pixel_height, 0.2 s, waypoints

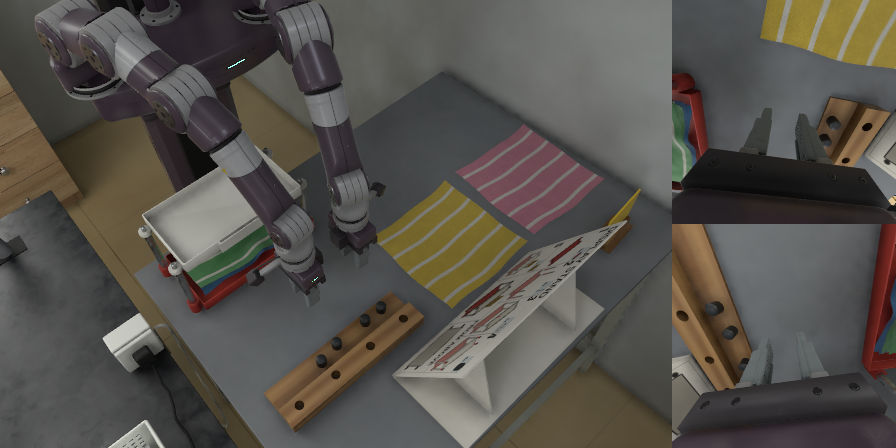R -140 1037 610, 1 100 0, -64 1 77, 35. L -40 1040 697, 0 100 -1, 65 0 -76, 35. Base. Camera 1122, -6 80 60, 100 8 0

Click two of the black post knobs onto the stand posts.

R306294082501500500500 L355257079501500500500 B538500501
